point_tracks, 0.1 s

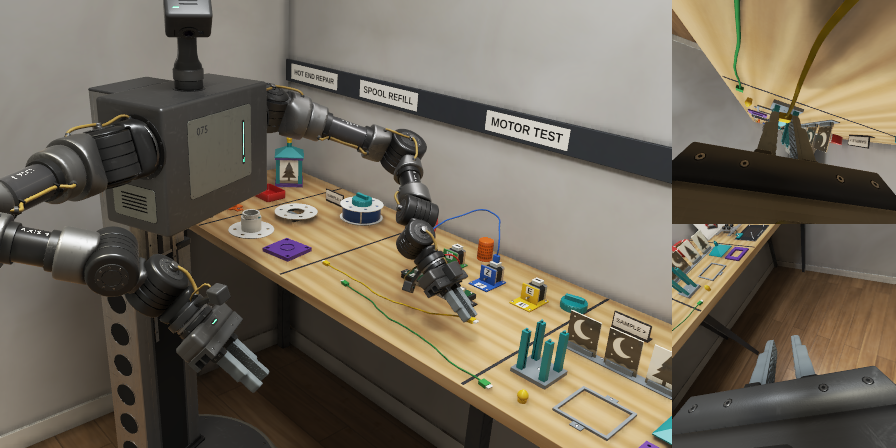R -123 237 1041, 72 69 8, -24 36 -90, 22. L 293 201 1496, 52 79 -33, 69 -16 70, 16. Base. Camera 1615, 3 -92 -38
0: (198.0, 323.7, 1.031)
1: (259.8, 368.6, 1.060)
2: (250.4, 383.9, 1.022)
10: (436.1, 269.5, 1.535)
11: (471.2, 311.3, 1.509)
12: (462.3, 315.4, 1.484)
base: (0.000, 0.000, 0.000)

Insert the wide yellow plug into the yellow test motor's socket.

0: (198.0, 323.6, 1.031)
1: (259.9, 368.6, 1.060)
2: (250.4, 383.9, 1.022)
10: (436.0, 264.3, 1.533)
11: (473.8, 302.7, 1.495)
12: (470.1, 304.0, 1.478)
